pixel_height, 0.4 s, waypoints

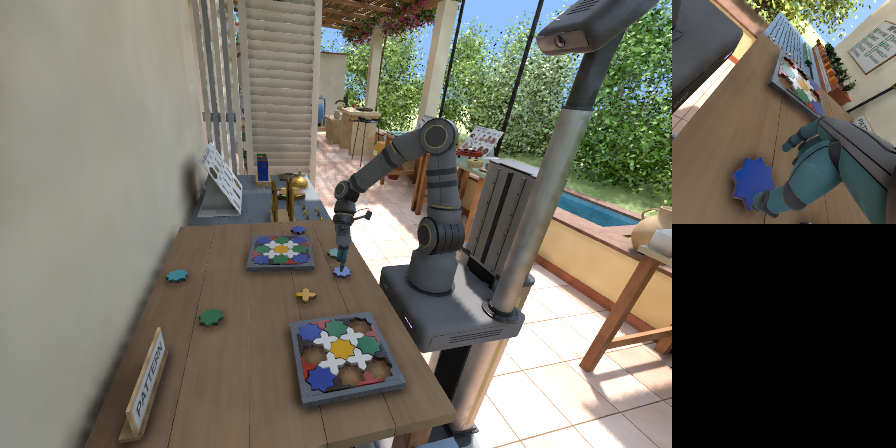R 55 510 797, 0 100 0, -12 0 -99, 39, tips 13 4 104, 13 74 105, 5 37 62. Base. Camera 561, 3 43 90, 100 -7 0

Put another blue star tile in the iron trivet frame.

R341269015500499500501t500500500i500500500m500500500
